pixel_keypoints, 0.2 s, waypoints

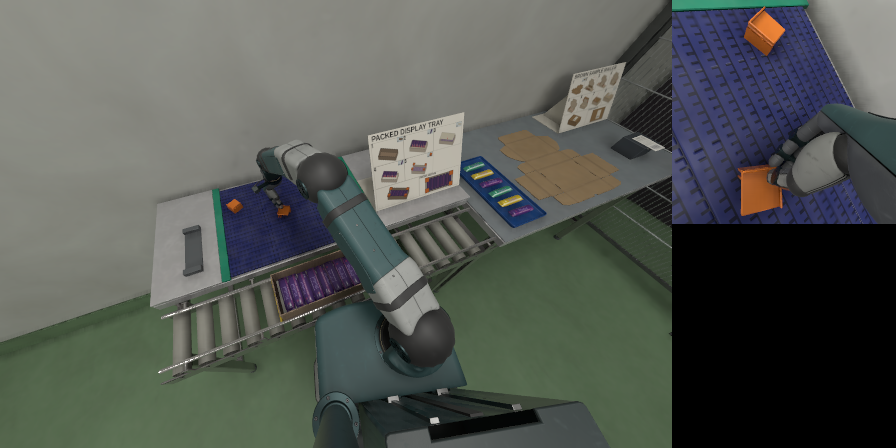R -230 -76 913, 31 75 58, -61 -31 73, 0, tips 14 39 124, 21 54 125, 4 52 124. Base. Head -7 56. Camera 1607, 0 -56 -83

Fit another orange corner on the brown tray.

R429433500444472500442470500t502511496i499493497m500500500 B500500500
